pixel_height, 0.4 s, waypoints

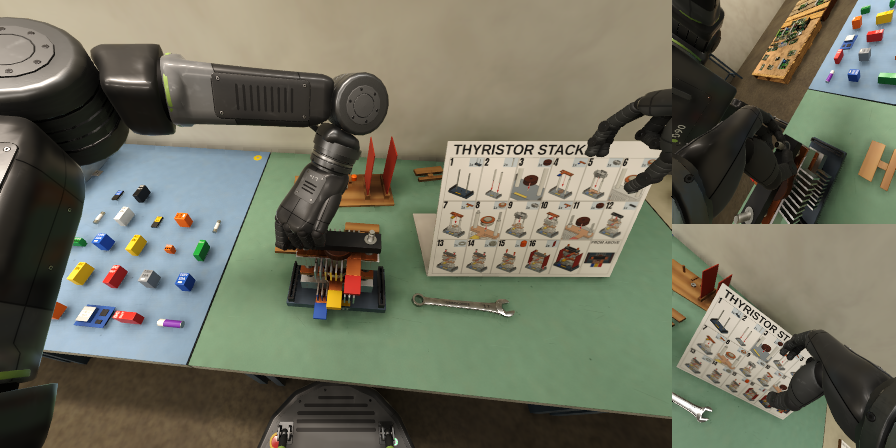R 403 248 302, 0 100 0, 0 0 100, 62, tips 15 8 124, 23 85 125, 6 85 126, -10 41 66, -21 39 59. L -52 366 255, 1 100 1, 61 -1 79, 5, tips 20 -32 107, 18 -59 107, 7 -44 64, -9 -41 57, -21 -41 52. Base. Head 0 48. Camera 563, 0 79 62, 100 0 0

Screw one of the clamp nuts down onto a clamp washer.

R616164316500500500501t500500500i501500500m501500500r500500499l500500499 L304240196500594502495t498493496i501507497m500500499r499499499l500500499 B500500500 E501500
